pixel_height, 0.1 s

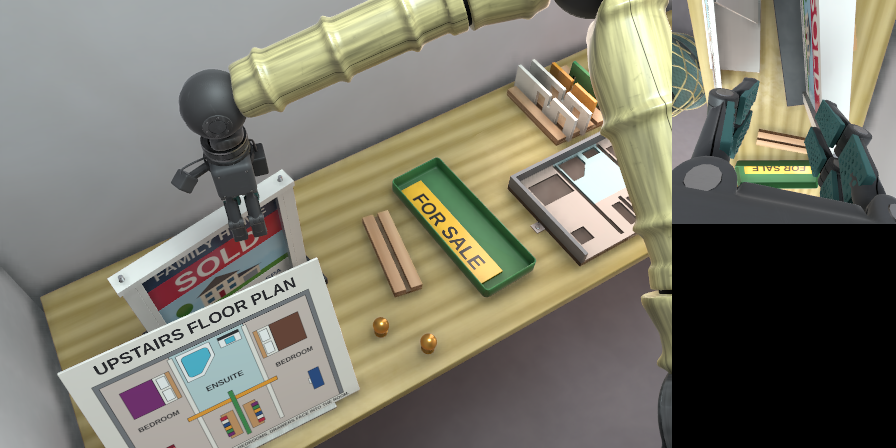R -191 786 589, -1 100 0, -24 0 97, 58. Base. Camera 1144, -5 81 58, 100 6 0

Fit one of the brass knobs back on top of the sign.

R278218357499525499500 B500500500
